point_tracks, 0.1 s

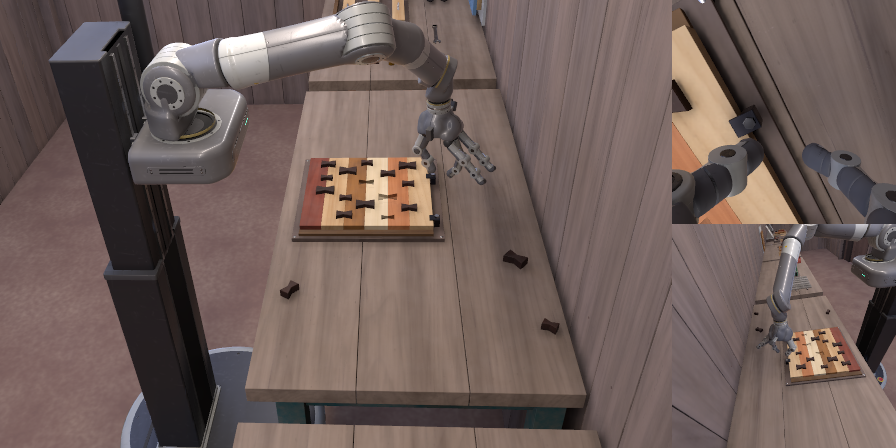R 277 -147 1840, 12 78 61, 85 24 -48, 31, tips 0 -29 176, 30 125 157, 0 26 178, -30 123 158. Base. Camera 1077, -4 -80 -60
0: (438.8, 127.5, 1.767)
1: (431.5, 165.1, 1.852)
2: (449.4, 169.0, 1.828)
3: (0.000, -0.029, 0.176)
4: (0.030, 0.125, 0.157)
5: (0.000, 0.026, 0.178)
6: (-0.030, 0.123, 0.158)
base: (0.000, 0.000, 0.000)

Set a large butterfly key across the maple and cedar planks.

0: (449.8, 137.2, 1.727)
1: (446.0, 174.7, 1.812)
2: (458.2, 180.0, 1.785)
3: (0.000, -0.026, 0.175)
4: (0.030, 0.123, 0.159)
5: (0.000, 0.020, 0.177)
6: (-0.030, 0.122, 0.158)
